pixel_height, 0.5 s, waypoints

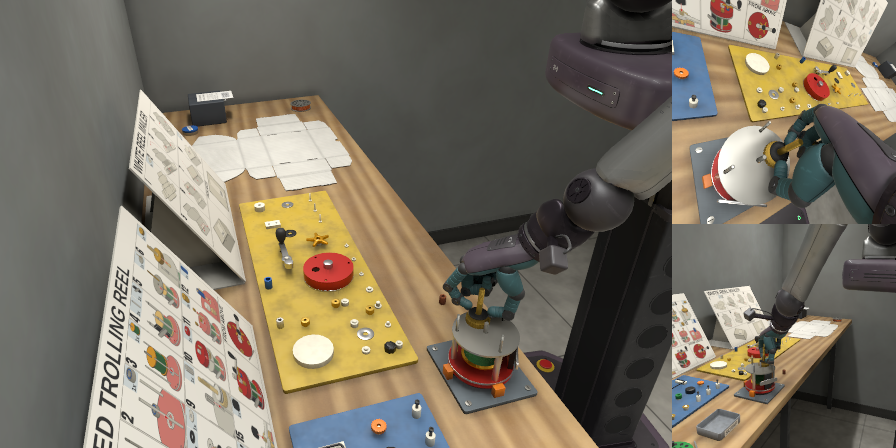R 196 525 589, -3 100 -5, -88 0 48, 11, tips 17 28 107, 18 65 108, 6 45 64, -10 43 56, -22 42 51. Base. Camera 614, -1 53 85, 100 3 0

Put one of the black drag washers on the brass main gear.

R478315084500500500489t499503498i501495498m500500500r500499500l501499501 B500500500
